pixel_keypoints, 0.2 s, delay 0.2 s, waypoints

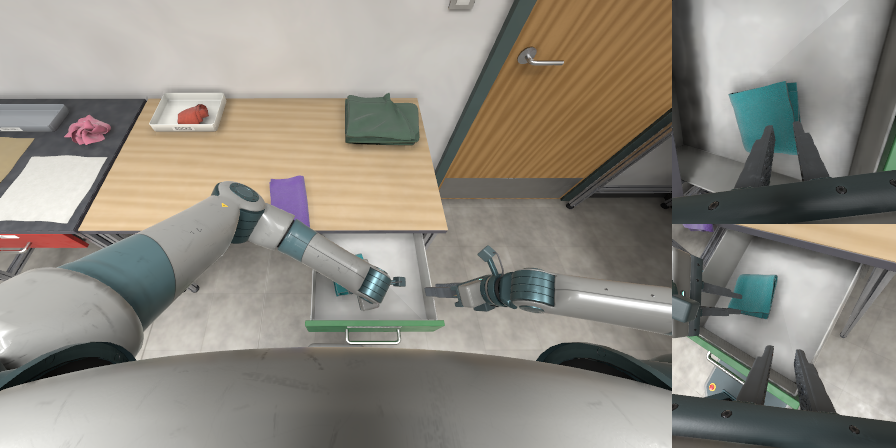R 274 183 758, -41 21 89, 89 -13 44, 30. L 66 194 878, -7 21 97, 23 95 -19, 27. Base. Head 0 60. Camera 1609, 0 -50 -87

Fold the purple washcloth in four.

R634596500591600500604593500 L518579449515592455513569456 B500500500 E500498
